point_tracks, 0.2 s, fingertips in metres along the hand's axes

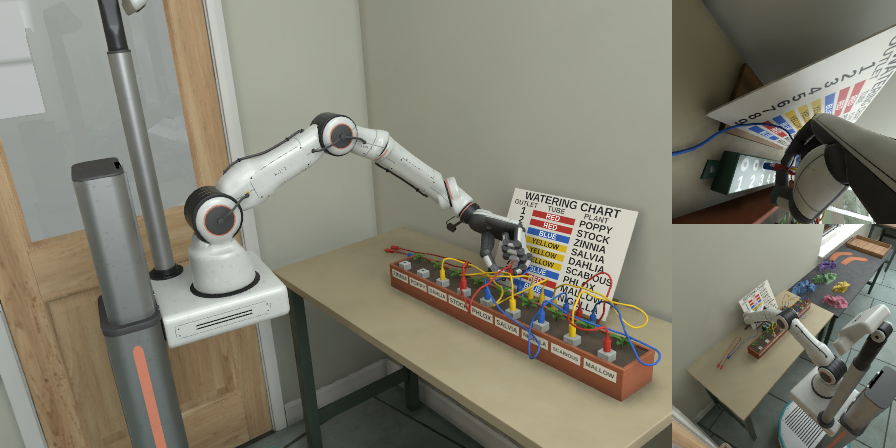R 473 139 1518, 7 89 -45, 100 -9 -2, 0, tips 26 52 154, 26 79 156, 9 64 88, -15 61 79, -31 60 72. Base. Camera 1558, -10 -94 -33
0: (501.6, 234.6, 1.572)
1: (507.1, 275.0, 1.518)
2: (514.5, 274.3, 1.518)
3 thumb: (0.026, 0.052, 0.154)
4 index: (0.026, 0.079, 0.156)
5 middle: (0.009, 0.064, 0.088)
6 ring: (-0.015, 0.061, 0.079)
7 little: (-0.031, 0.060, 0.072)
base: (0.000, 0.000, 0.000)

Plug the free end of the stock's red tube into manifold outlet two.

0: (501.0, 237.0, 1.576)
1: (506.7, 277.4, 1.523)
2: (514.1, 276.7, 1.522)
3 thumb: (0.029, 0.067, 0.147)
4 index: (0.029, 0.063, 0.147)
5 middle: (0.009, 0.064, 0.089)
6 ring: (-0.015, 0.062, 0.079)
7 little: (-0.030, 0.059, 0.072)
